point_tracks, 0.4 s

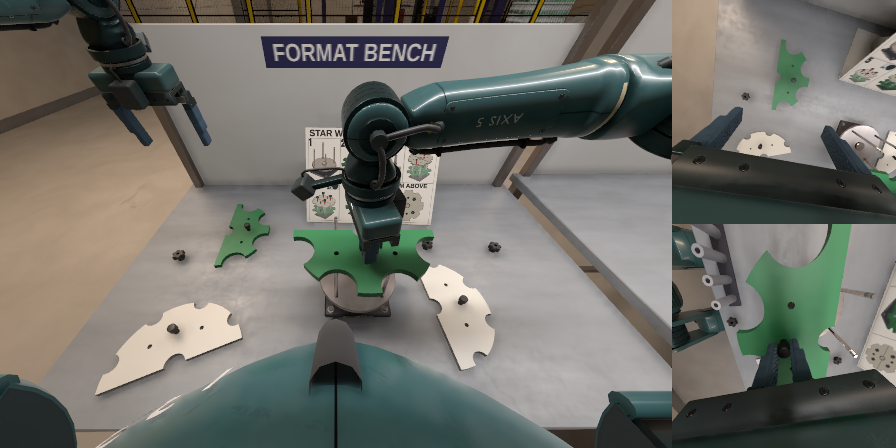R 53 44 372, 7 70 71, -17 -70 70, 17. L -319 -170 444, 1 60 80, 100 0 0, 110. Base. Head 0 45. Camera 542, 0 -71 -71
0: (369.0, 192.2, 0.287)
1: (369.7, 258.5, 0.360)
2: (363.7, 241.2, 0.385)
10: (129.1, 67.3, 0.348)
11: (206.7, 137.0, 0.444)
12: (141.4, 137.3, 0.445)
base: (0.000, 0.000, 0.000)
head: (0.000, 0.785)

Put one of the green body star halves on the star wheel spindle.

0: (367.5, 198.2, 0.293)
1: (367.1, 257.6, 0.373)
2: (363.8, 248.1, 0.387)
10: (129.1, 67.2, 0.348)
11: (206.7, 137.0, 0.444)
12: (141.3, 137.3, 0.444)
head: (-0.001, 0.782)
